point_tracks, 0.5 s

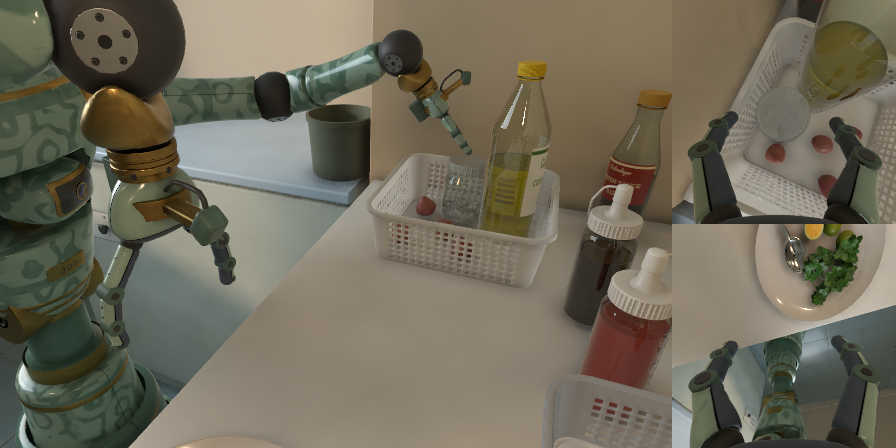R -110 54 319, 2 88 48, -62 39 -69, 75, tips 0 -43 96, 0 43 97. L 206 -136 754, 63 69 35, -6 49 -87, 73, tips 0 42 96, 0 -42 97. Camera 392, -2 -88 -48
0: (138.3, 132.4, 0.262)
1: (229.7, 269.8, 0.352)
2: (111.2, 339.6, 0.287)
3: (0.000, -0.043, 0.096)
4: (0.000, 0.043, 0.097)
10: (419.2, 80.7, 0.712)
11: (466.5, 149.5, 0.713)
12: (456.1, 130.6, 0.794)
13: (0.000, 0.042, 0.096)
14: (0.000, -0.042, 0.097)

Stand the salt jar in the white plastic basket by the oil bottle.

0: (137.7, 131.4, 0.262)
1: (229.3, 268.9, 0.352)
2: (110.5, 338.7, 0.287)
4: (0.000, 0.044, 0.096)
10: (385.2, 15.7, 0.672)
11: (435.3, 88.7, 0.673)
12: (427.7, 75.4, 0.754)
13: (0.000, 0.043, 0.096)
